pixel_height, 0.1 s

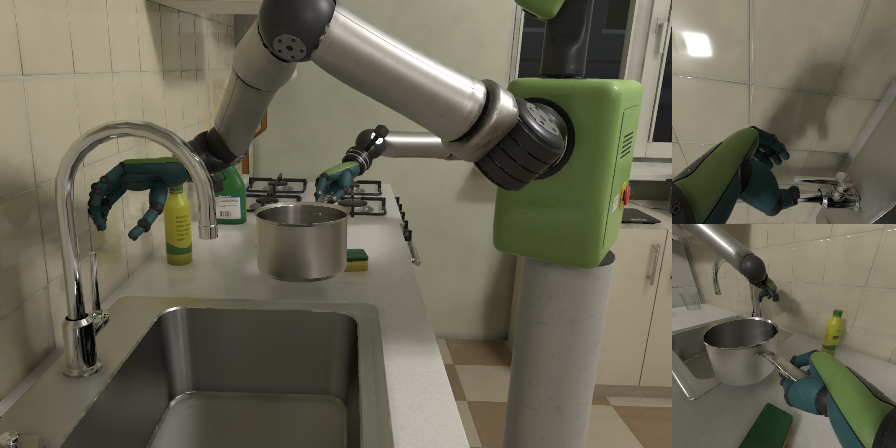R 7 312 1216, 7 79 -61, -94 -15 -30, 0, tips 26 78 96, 24 85 127, 6 40 64, -10 38 58, -21 38 55. L -334 251 858, -26 68 -68, 96 26 -11, 39, tips 15 -20 124, 21 -73 125, 4 -74 125, -13 -75 122, -27 -77 110. Camera 435, 1 27 96, 100 -2 0

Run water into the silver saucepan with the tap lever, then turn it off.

R327219120498503502500t504514476i498487500m500499501r500499501l501500500 L118225184500500500501t500500500i500500500m500500500r500501500l500500500
